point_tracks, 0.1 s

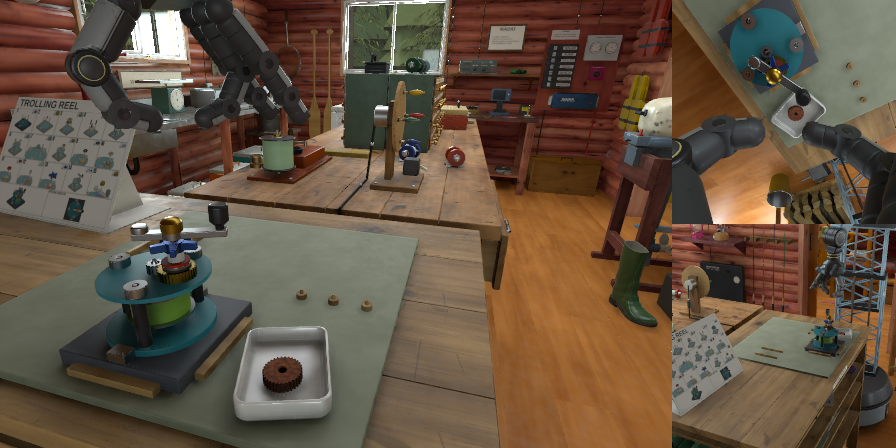R -153 -96 395, -2 93 36, 76 -22 61, 32, tips 0 -29 158, 30 120 161, 0 26 160, -30 122 160. Camera 1223, 1 -93 -35
0: (162.6, -13.8, 0.352)
1: (152.1, 127.7, 0.380)
2: (204.4, 123.9, 0.411)
3: (0.000, -0.029, 0.158)
4: (0.030, 0.120, 0.161)
5: (0.000, 0.026, 0.160)
6: (-0.030, 0.122, 0.160)

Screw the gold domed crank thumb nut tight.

0: (165.4, -36.3, 0.345)
1: (155.2, 109.6, 0.373)
2: (208.5, 106.9, 0.404)
4: (0.030, 0.125, 0.157)
6: (-0.030, 0.124, 0.157)
